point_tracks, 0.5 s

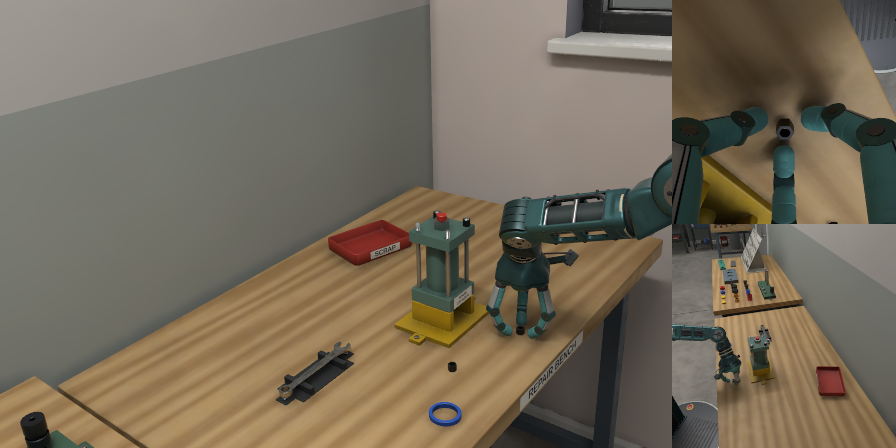R 331 182 1289, 7 91 40, -29 41 -87, 31, tips 0 -24 152, 21 12 152, -21 12 152. Base. Camera 729, -7 -91 -41
0: (521.9, 264.8, 1.241)
1: (520.4, 316.8, 1.312)
2: (518.4, 332.0, 1.267)
3: (0.000, -0.024, 0.152)
4: (0.021, 0.012, 0.152)
5: (-0.021, 0.012, 0.152)
base: (0.000, 0.000, 0.000)

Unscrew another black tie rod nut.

0: (520.9, 232.1, 1.217)
1: (518.8, 286.8, 1.288)
2: (518.6, 301.4, 1.243)
4: (0.021, 0.013, 0.152)
